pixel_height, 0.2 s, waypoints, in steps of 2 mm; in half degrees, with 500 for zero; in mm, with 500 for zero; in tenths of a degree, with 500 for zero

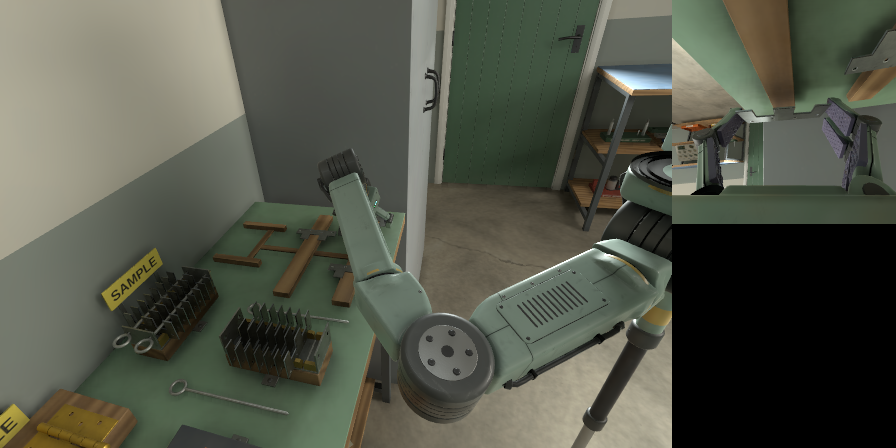R 35 457 734, 19 77 60, -91 -9 41, 99. Base. Camera 1356, -5 54 84, 100 9 0

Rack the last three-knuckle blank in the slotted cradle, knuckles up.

R361221460481521510489 B500500500
